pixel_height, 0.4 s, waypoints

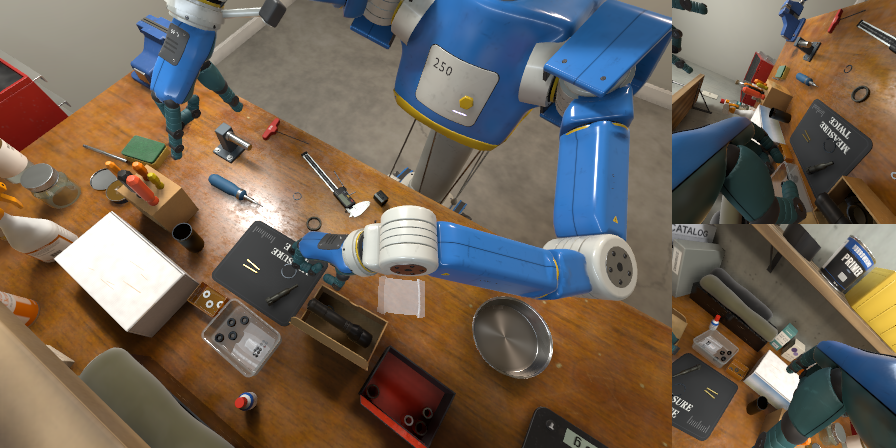R -190 364 337, 0 100 0, -63 0 -78, 72, tips 15 -12 123, 16 105 124, 6 43 74. L -36 547 166, -21 94 -27, 87 5 -49, 16, tips 17 -26 106, 17 -69 108, 6 -44 75. Base. Camera 688, 0 90 44, 100 0 0

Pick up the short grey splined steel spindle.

R206127324500500500499t500500500i500500500m500500500 L279280080490535501501t500500500i499500500m500501500 B500500500
